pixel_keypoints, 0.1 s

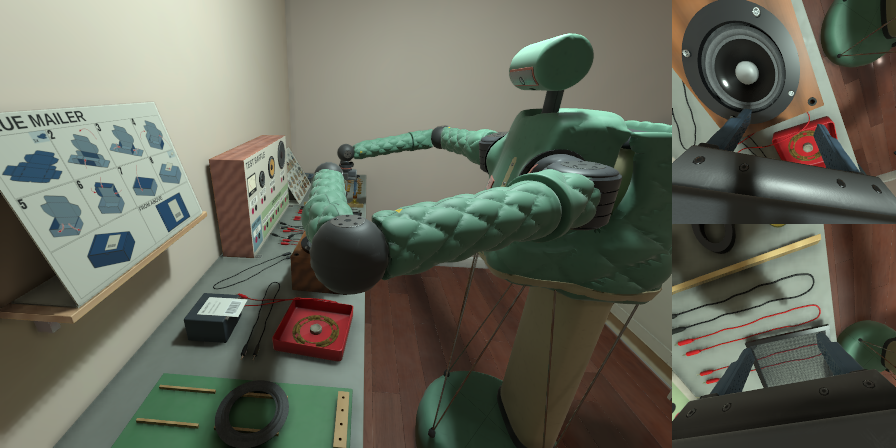R 50 -168 1684, 0 92 39, 99 6 -13, 88. L -23 53 1020, -1 92 39, 70 28 -65, 88. Base. Camera 1443, 1 -92 -40

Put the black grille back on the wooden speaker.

R509430511498462510518464511 L494462550506519554482505544 B500500500
